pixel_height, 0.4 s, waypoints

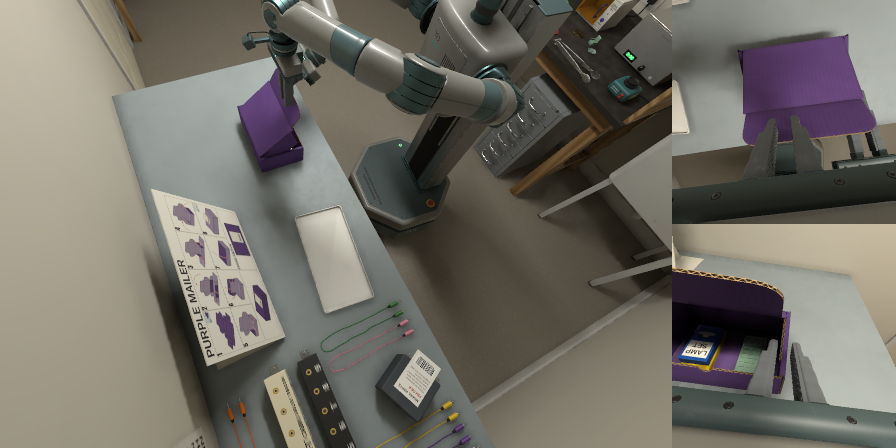R -124 850 832, -76 55 -35, -41 1 91, 20. L -66 738 700, 0 100 0, -42 0 91, 20. Base. Camera 960, 10 92 38, 99 -11 0

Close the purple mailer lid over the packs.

R263078135514499471500 L287098218500500500500 B500500500
